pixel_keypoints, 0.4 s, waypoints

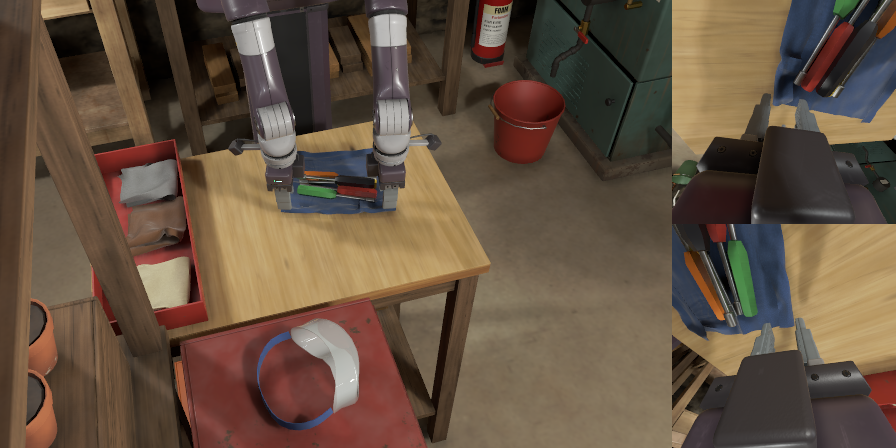R -106 -58 1459, 3 59 81, -5 81 -59, 33. L 108 -62 1453, 2 60 80, -8 -80 60, 37. Base. Camera 1874, -3 -68 -74

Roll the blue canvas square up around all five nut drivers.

R444415513451456512449485513 L552411514548453513551484513 B500500500
